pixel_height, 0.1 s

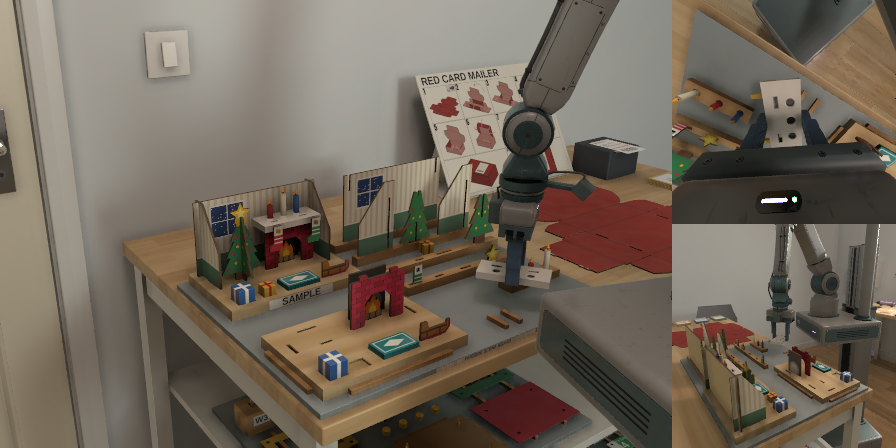R 280 471 1028, 1 100 0, -35 1 -94, 47. Camera 549, 0 36 93, 100 -1 0

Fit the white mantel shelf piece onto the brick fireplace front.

R505267085500519501492
